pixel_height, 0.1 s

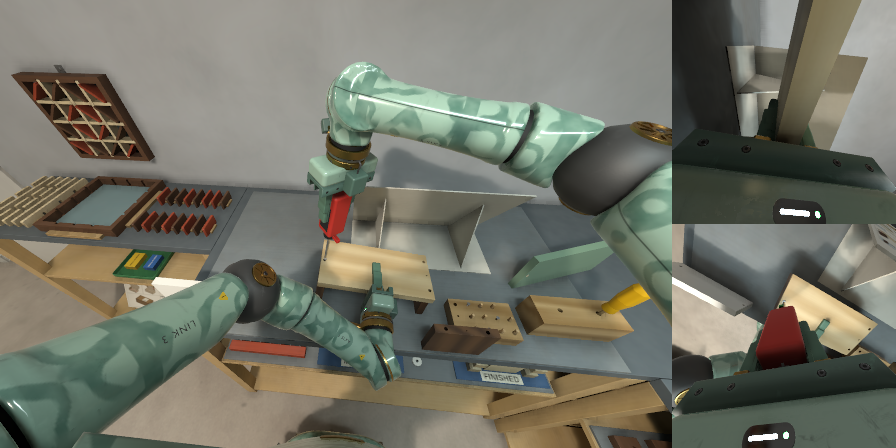R -3 322 350, -15 99 3, 81 11 58, 42. L 98 519 342, 8 0 100, 15 -99 -1, 18. Base. Head 5 46. Camera 627, 0 72 70, 100 0 0

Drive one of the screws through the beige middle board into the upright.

R333213295500502500459 L374269109501500501482 B500500500
